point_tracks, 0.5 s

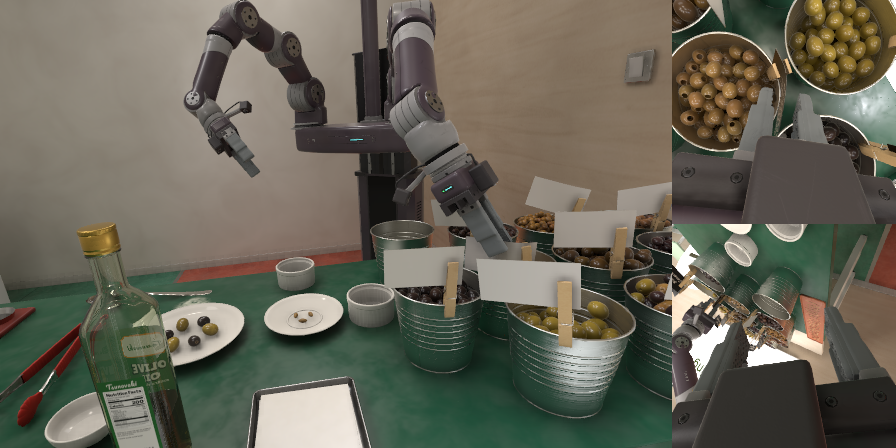R -214 -150 916, 64 73 -22, -3 31 95, 72. L 238 27 543, 52 85 -3, -57 32 -76, 22. Camera 376, -7 -95 -29
0: (221.5, 130.3, 0.942)
1: (245.4, 153.7, 0.872)
2: (252.6, 171.1, 0.959)
10: (452.8, 172.9, 0.546)
11: (492.6, 246.8, 0.527)
12: (499.1, 236.6, 0.559)

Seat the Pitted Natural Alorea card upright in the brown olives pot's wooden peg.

0: (221.4, 130.3, 0.942)
1: (245.3, 153.8, 0.872)
2: (252.5, 171.1, 0.959)
10: (452.9, 173.1, 0.546)
11: (494.4, 244.3, 0.536)
12: (497.6, 239.4, 0.551)
